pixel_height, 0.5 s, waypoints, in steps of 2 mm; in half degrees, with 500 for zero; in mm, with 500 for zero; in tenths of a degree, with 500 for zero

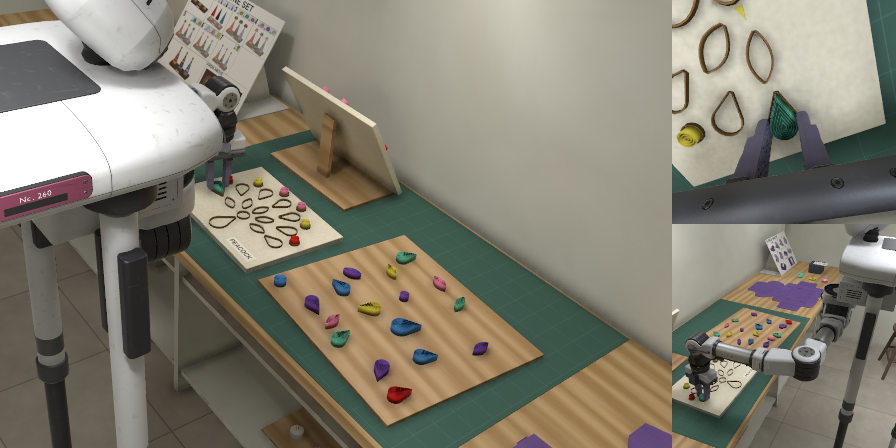R -162 1007 1648, 0 100 0, -89 0 -45, 27. Base. Camera 1843, 6 55 83, 99 -11 0

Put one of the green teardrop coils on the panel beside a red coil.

R217181419500500500515 B500500500
